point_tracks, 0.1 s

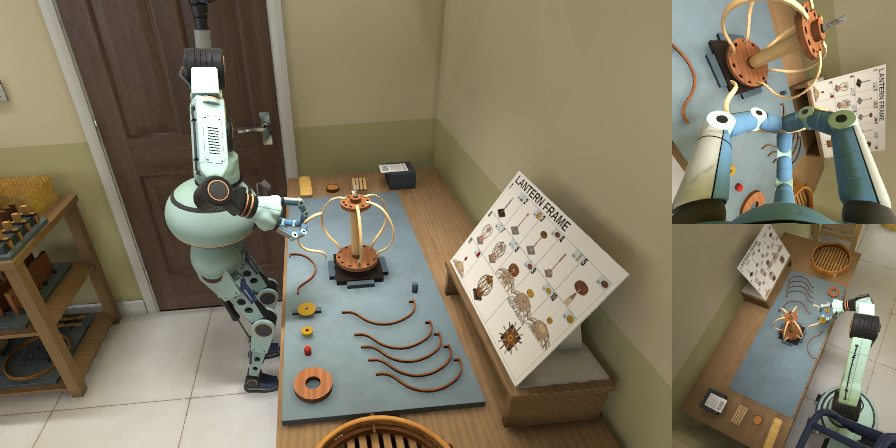R -78 1 1150, 82 27 50, 54 -11 -84, 4, tips 0 -10 131, 7 1 130, -11 7 133. Base. Camera 851, -5 -85 -52
0: (263.1, 210.1, 1.090)
1: (302.6, 223.8, 1.160)
2: (307.2, 222.8, 1.140)
3: (0.000, -0.010, 0.131)
4: (0.007, 0.001, 0.130)
5: (-0.011, 0.007, 0.133)
base: (0.000, 0.000, 0.000)

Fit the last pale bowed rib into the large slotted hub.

0: (276.0, 199.0, 1.103)
1: (311.6, 216.3, 1.178)
2: (316.3, 213.8, 1.164)
3: (0.000, -0.006, 0.128)
4: (0.001, 0.001, 0.126)
5: (-0.001, 0.000, 0.125)
